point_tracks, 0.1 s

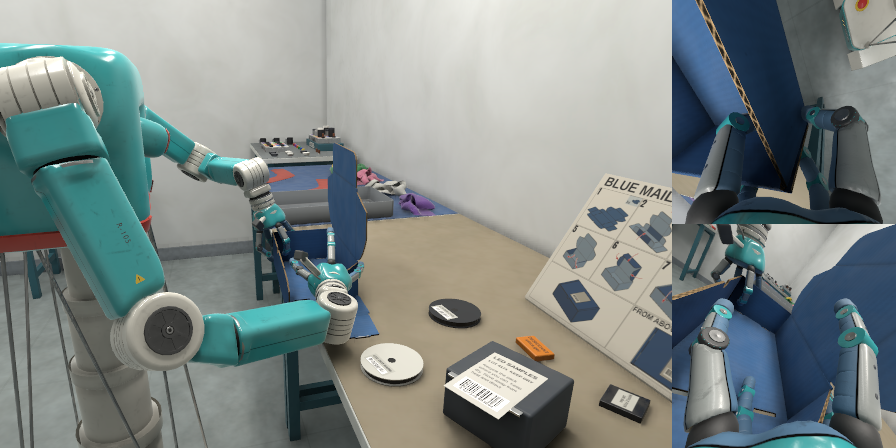R -18 85 945, -8 -33 94, 99 6 10, 126, tips 0 -73 123, 73 0 123, 0 72 123, -63 0 127. L -140 72 1143, 32 91 25, -73 41 -54, 39, tips 0 32 122, 17 0 119, 0 -20 120, -10 0 116. Base. Camera 1229, 0 -96 -29
0: (330.1, 289.6, 0.832)
1: (292.1, 261.1, 0.938)
2: (360.2, 264.9, 0.953)
3: (0.000, -0.073, 0.123)
4: (0.073, 0.000, 0.123)
5: (0.000, 0.072, 0.123)
6: (-0.063, 0.000, 0.127)
10: (264.0, 208.2, 1.112)
11: (271.5, 256.2, 1.127)
12: (289.8, 246.1, 1.159)
13: (0.000, 0.032, 0.122)
14: (0.017, 0.000, 0.119)
15: (0.000, -0.020, 0.120)
16: (-0.010, 0.000, 0.116)
base: (0.000, 0.000, 0.000)

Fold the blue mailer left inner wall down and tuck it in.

0: (328.4, 295.9, 0.837)
1: (293.2, 267.7, 0.943)
2: (356.0, 271.6, 0.957)
5: (0.000, 0.063, 0.126)
6: (-0.106, 0.000, 0.098)
10: (264.3, 209.2, 1.114)
11: (275.1, 255.8, 1.130)
12: (288.2, 248.6, 1.152)
13: (0.000, 0.014, 0.115)
14: (0.010, 0.000, 0.116)
15: (-0.004, 0.002, 0.107)
16: (-0.003, -0.001, 0.112)
